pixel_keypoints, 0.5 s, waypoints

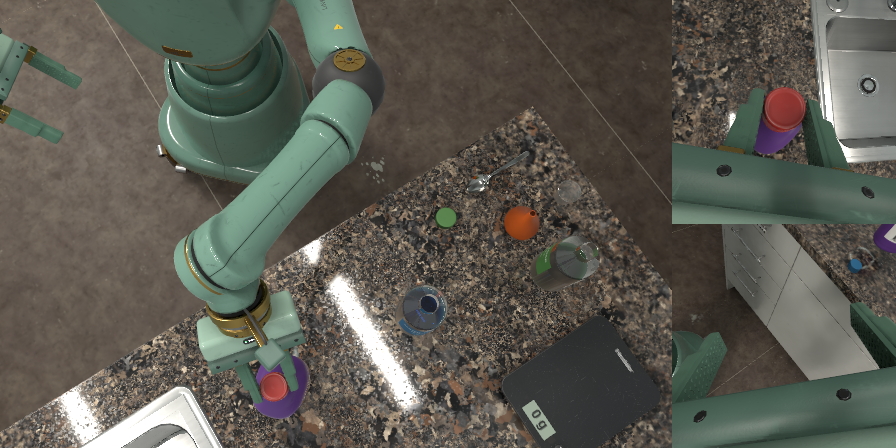R -408 -175 978, 75 40 53, 2 78 -62, 110. L -77 197 802, 21 78 59, -95 32 -8, 35. Camera 1125, 0 -24 -97

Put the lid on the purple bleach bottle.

R147260500238282500217369500 L419675519438776518453768515
